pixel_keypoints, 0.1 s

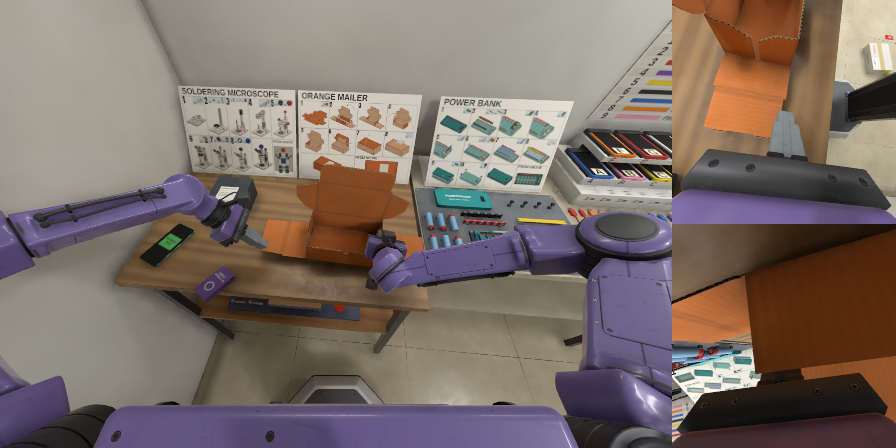R 131 35 689, 7 -31 95, -98 -20 1, 2. L -200 53 633, 56 54 62, -7 78 -62, 0. Base. Head 0 52. Camera 1436, 0 -62 -78

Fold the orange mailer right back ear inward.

R550544503546519502542516502 L383490501418534502423520503 B500500500 E500500
